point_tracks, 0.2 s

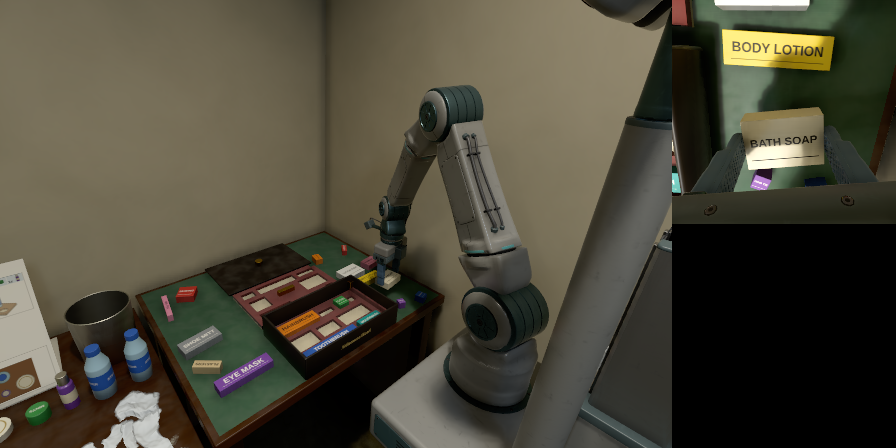R 159 158 1062, -2 91 42, 66 -30 69, 68. Base. Camera 638, 2 -91 -41
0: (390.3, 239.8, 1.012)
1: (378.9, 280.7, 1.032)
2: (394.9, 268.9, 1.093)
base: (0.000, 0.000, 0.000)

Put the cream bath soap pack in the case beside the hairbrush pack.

0: (384.9, 232.0, 0.981)
1: (373.9, 273.9, 1.003)
2: (389.8, 263.3, 1.058)
